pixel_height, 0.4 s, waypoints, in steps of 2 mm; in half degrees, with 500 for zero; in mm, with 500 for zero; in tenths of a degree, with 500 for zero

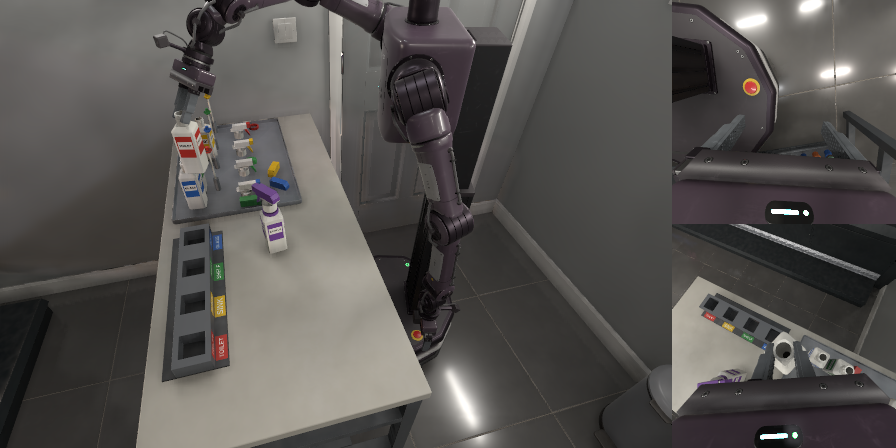R -374 426 825, -38 83 -41, -73 0 68, 25. L 305 1179 680, 1 100 0, -4 0 -100, 110. Base. Camera 1625, 0 69 72, 100 0 0

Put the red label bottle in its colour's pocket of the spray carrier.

R180117599501500500475 L422332223501500500500 B500584540
